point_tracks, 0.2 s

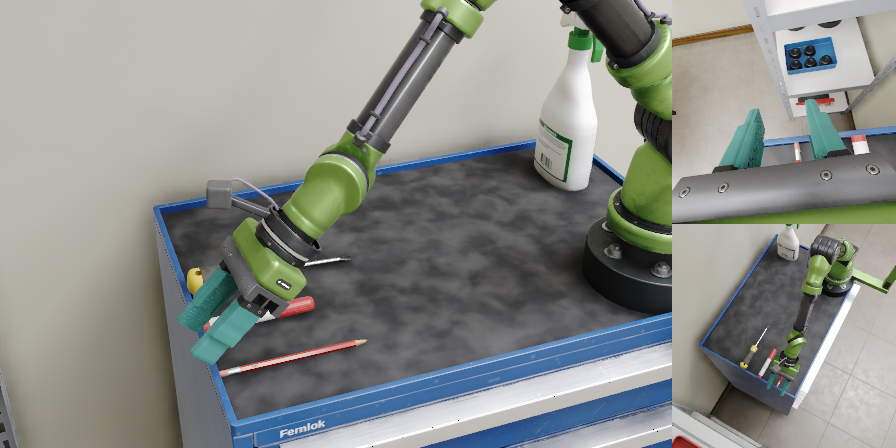R -141 114 941, -66 73 15, -37 -50 78, 46. Camera 672, 0 -85 -53
0: (275.5, 248.7, 0.923)
1: (208.6, 351.7, 0.915)
2: (192.3, 314.0, 0.967)

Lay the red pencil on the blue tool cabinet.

0: (307.6, 220.6, 0.919)
1: (244.2, 330.9, 0.902)
2: (219.6, 281.3, 0.973)
